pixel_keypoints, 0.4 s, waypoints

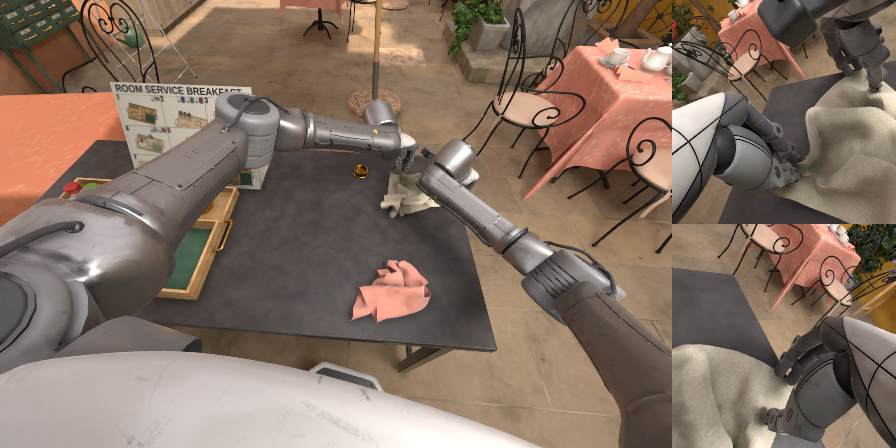R 367 -95 828, -1 58 81, 85 -42 31, 36, tips 14 25 134, 25 77 135, 6 77 135, -11 43 71. L 208 -179 840, 0 58 82, -83 46 -32, 0, tips 17 -44 135, 27 -55 135, 7 -53 135, -12 -46 60. Base. Head 14 54. Camera 1457, 0 -58 -82

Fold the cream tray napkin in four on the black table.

R627413504606460505616451502t501509498i500498500m500497499r500500497 L571370500t505461479i493518491m498518489 B500500500
